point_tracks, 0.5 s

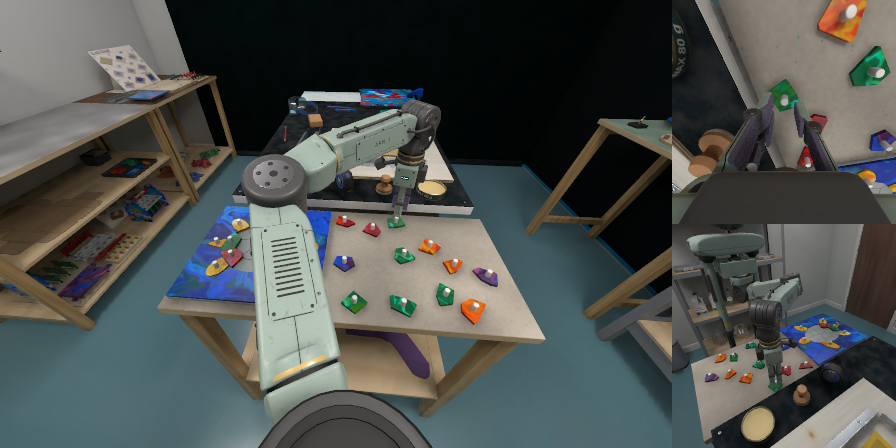R 182 -48 698, 0 74 67, -35 63 -70, 26. Base. Camera 495, 0 -74 -67
0: (406.4, 169.1, 0.618)
1: (399.4, 201.6, 0.714)
2: (396.8, 211.0, 0.682)
base: (0.000, 0.000, 0.000)

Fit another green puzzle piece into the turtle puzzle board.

0: (404.2, 179.5, 0.637)
1: (397.7, 209.8, 0.733)
2: (395.1, 219.3, 0.701)
